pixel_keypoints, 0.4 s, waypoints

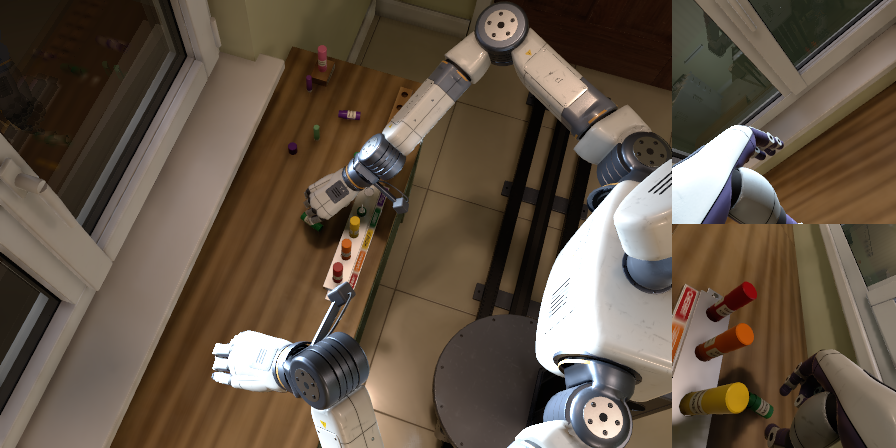R -32 -29 1447, -27 15 95, -75 58 -31, 21, tips 15 21 124, 15 72 125, 6 43 75, -10 40 66, -21 39 60. L -102 205 971, -1 40 91, 94 30 -13, 96, tips 15 12 123, 21 -106 124, 4 -106 125, -13 -107 122, -28 -104 102. Base. Camera 2144, 1 -40 -92

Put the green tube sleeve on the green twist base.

R494475513485476512470498510t500500500i500500500m500500500r500500500l500500500 L422677501 B500500500
